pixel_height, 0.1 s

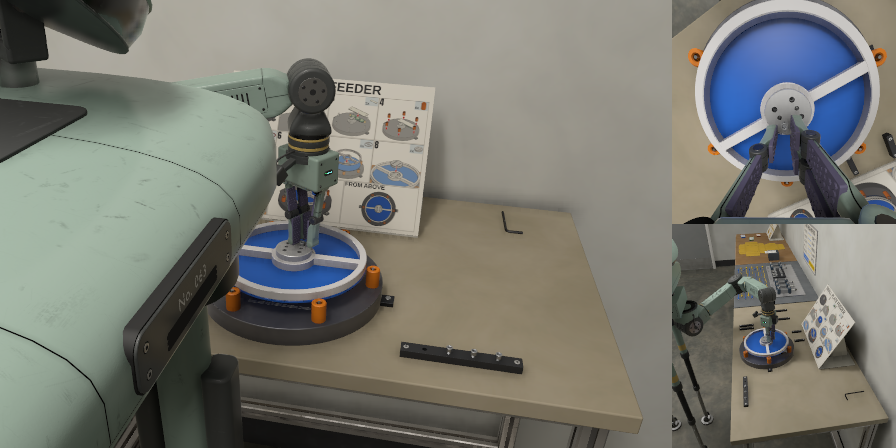R -29 487 922, 0 100 0, -76 0 65, 16. Base. Camera 589, 2 45 89, 100 -4 0

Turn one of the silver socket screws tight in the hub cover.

R303232102500448500500 B500500500
